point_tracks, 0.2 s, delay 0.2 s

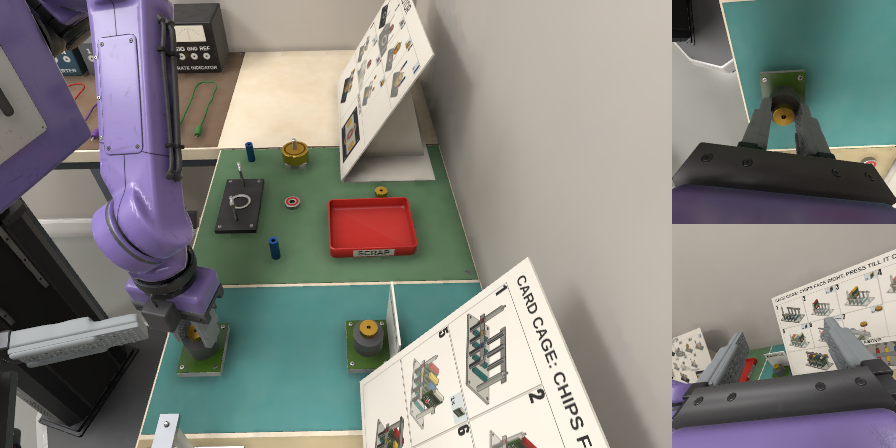R -129 116 268, 95 -17 25, 27 84 -46, 94. L -190 146 589, 2 69 72, 97 15 -17, 32. Base. Camera 1380, -2 -69 -72
0: (-106.6, 470.3, 0.238)
1: (123.4, 323.0, 0.294)
2: (131.8, 517.3, 0.242)
10: (169.4, 277.6, 0.502)
11: (212.9, 334.1, 0.585)
12: (177.9, 326.8, 0.593)
base: (0.000, 0.000, 0.000)

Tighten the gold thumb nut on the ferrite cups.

0: (-105.8, 469.8, 0.239)
1: (123.9, 322.7, 0.295)
2: (132.4, 516.8, 0.242)
10: (169.4, 277.9, 0.502)
11: (206.8, 331.4, 0.588)
12: (183.3, 330.0, 0.590)
